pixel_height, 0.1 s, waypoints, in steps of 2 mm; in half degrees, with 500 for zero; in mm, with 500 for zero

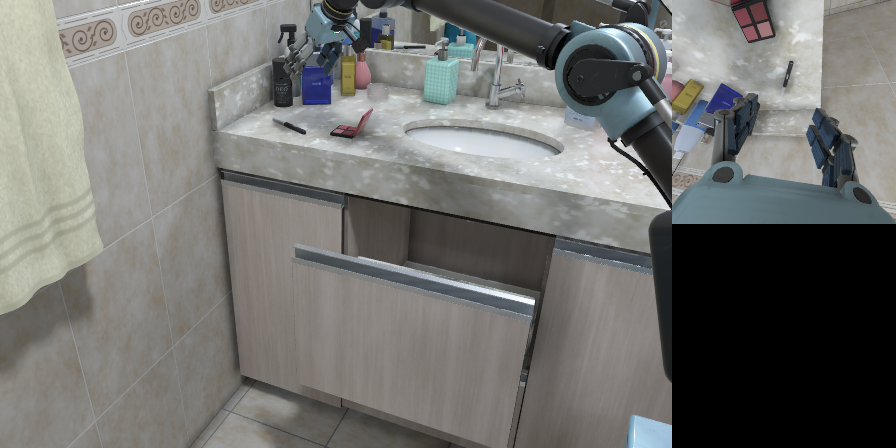R -59 361 1372, -36 82 44, -77 1 -64, 80. Camera 1368, 0 48 87, 100 0 0

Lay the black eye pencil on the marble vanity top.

done
